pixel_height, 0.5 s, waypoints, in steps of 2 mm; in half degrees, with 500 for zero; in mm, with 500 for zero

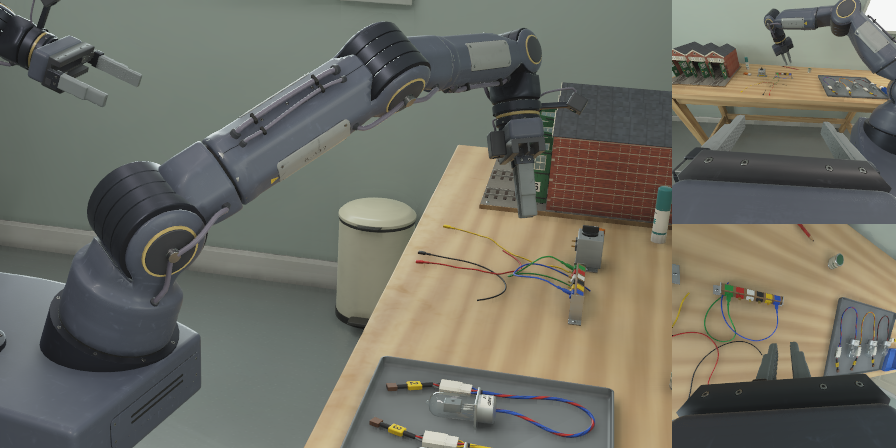R 288 497 1402, 11 89 -43, -1 -44 -90, 17. L -325 382 1578, 91 34 -23, -26 3 -97, 110. Camera 1504, 1 35 94, 100 -3 0

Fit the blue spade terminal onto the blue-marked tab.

done
